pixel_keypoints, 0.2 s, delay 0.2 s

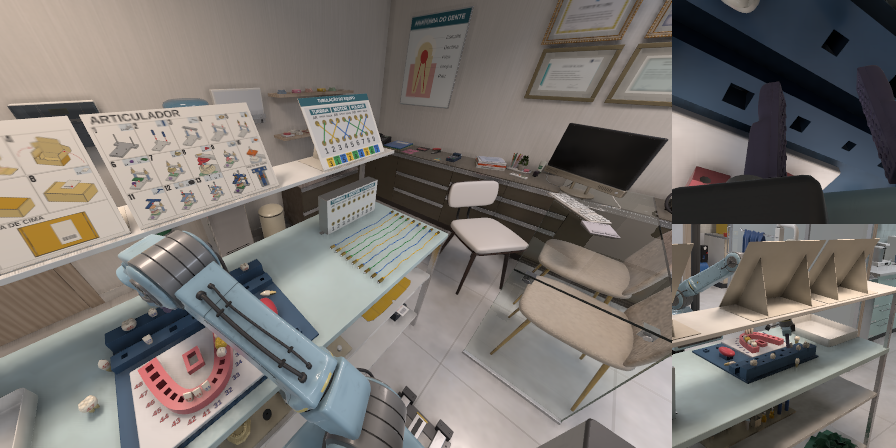R -523 261 699, -17 74 66, 5 -66 75, 39. Base. Camera 697, 0 -83 -56

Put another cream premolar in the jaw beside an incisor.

R325576587325620573339593578 B500500500
